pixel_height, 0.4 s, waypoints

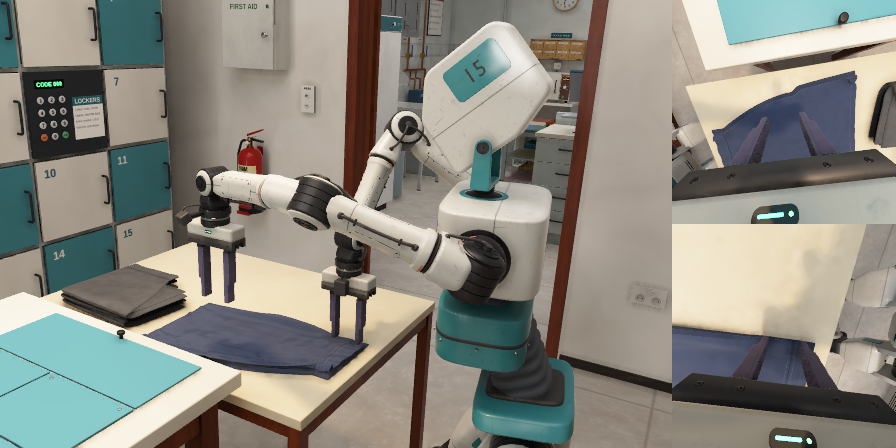R 46 708 1393, 0 100 -1, 86 -1 -51, 56. L -252 557 1287, 0 100 0, -85 0 52, 56. Base. Camera 725, 1 29 96, 100 -3 0

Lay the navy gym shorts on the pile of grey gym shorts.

R345326040500500500500 L217292168 B500500500
